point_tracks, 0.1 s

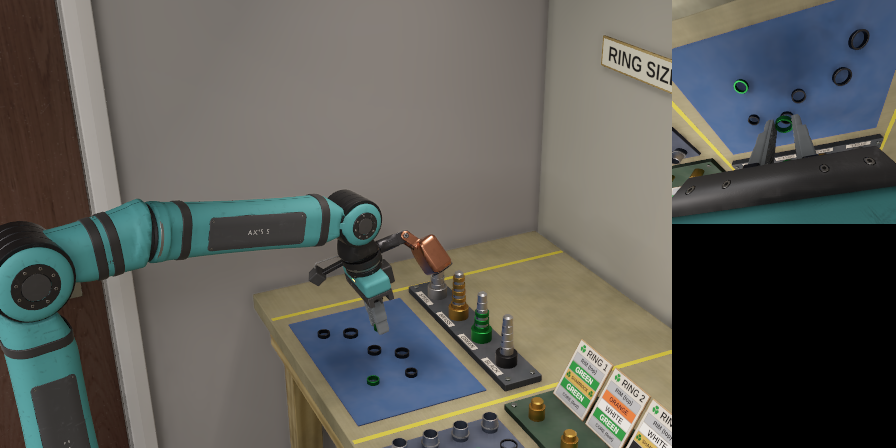R 78 179 1766, 23 84 48, -36 -38 85, 23. Camera 999, -4 -90 -43
0: (363.3, 267.1, 1.708)
1: (382.6, 327.1, 1.748)
2: (373.2, 316.1, 1.784)

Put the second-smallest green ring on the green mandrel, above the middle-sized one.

0: (399.1, 247.2, 1.708)
1: (416.6, 306.4, 1.751)
2: (408.8, 298.2, 1.779)
